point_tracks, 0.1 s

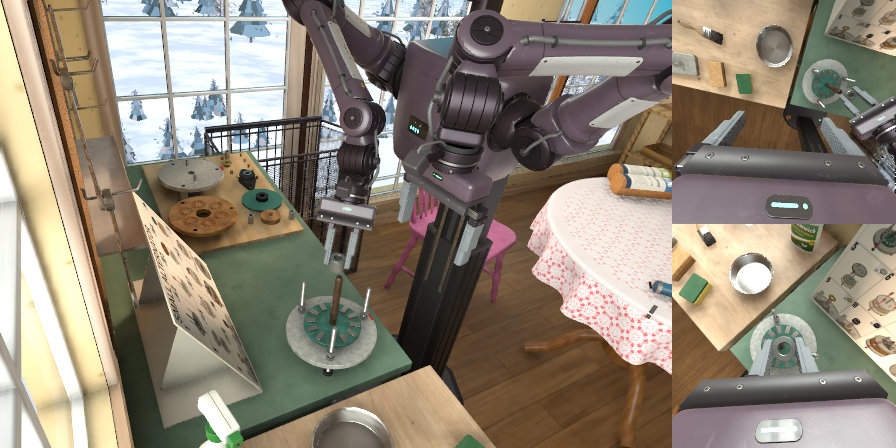R 3 73 943, -19 98 9, -98 -20 8, 31. L 146 15 711, -11 81 57, -59 -52 62, 110. Base. Camera 836, 11 -81 -57
0: (348.3, 200.8, 0.932)
1: (349.1, 261.9, 0.941)
2: (324.3, 256.7, 0.945)
10: (451.2, 163.1, 0.642)
11: (402.3, 211.6, 0.751)
12: (464.1, 257.2, 0.671)
base: (0.000, 0.000, 0.000)

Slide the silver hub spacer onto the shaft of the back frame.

0: (349.5, 206.6, 0.929)
1: (345.4, 266.5, 0.939)
2: (335.5, 265.0, 0.939)
10: (451.0, 163.0, 0.642)
11: (402.2, 211.6, 0.751)
12: (464.1, 257.0, 0.671)
